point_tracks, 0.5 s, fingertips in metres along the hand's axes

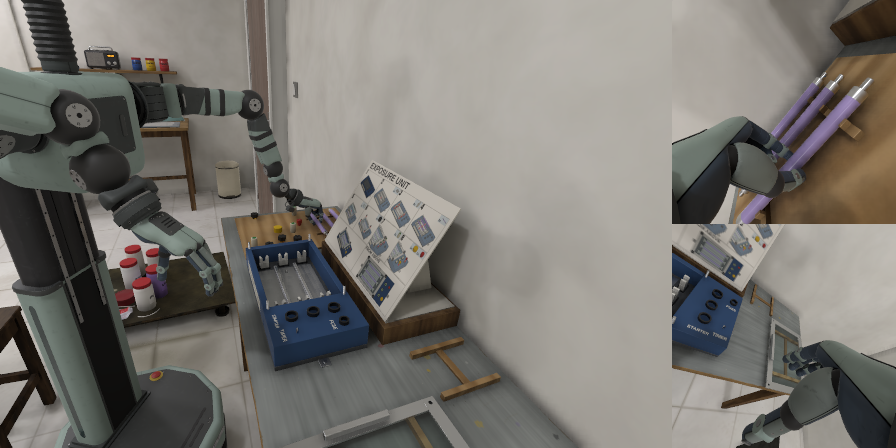R -235 88 551, -3 91 42, 99 10 -13, 81, tips 13 -8 104, 18 87 105, 3 87 105, -11 87 102. L -72 -10 1333, 21 84 49, -91 35 -22, 6, tips 13 -25 105, 13 -50 106, 5 -36 62, -8 -34 56. Base. Camera 1376, 4 -91 -42
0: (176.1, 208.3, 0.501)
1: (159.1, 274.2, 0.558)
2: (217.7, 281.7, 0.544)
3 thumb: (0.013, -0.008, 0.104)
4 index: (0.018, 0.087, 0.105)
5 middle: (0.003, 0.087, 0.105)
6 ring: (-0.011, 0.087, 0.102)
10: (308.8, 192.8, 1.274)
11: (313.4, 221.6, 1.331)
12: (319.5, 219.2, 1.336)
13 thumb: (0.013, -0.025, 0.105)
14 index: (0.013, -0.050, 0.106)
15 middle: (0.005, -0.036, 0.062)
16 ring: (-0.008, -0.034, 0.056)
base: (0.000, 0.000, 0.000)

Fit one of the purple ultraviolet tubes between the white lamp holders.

0: (176.1, 208.3, 0.501)
1: (159.1, 274.1, 0.558)
2: (217.7, 281.7, 0.545)
5 middle: (0.003, 0.088, 0.105)
10: (308.8, 185.6, 1.263)
11: (314.1, 214.7, 1.320)
12: (319.0, 212.8, 1.324)
13 thumb: (0.014, -0.038, 0.101)
14 index: (0.015, -0.037, 0.101)
15 middle: (0.005, -0.036, 0.057)
16 ring: (-0.008, -0.034, 0.051)
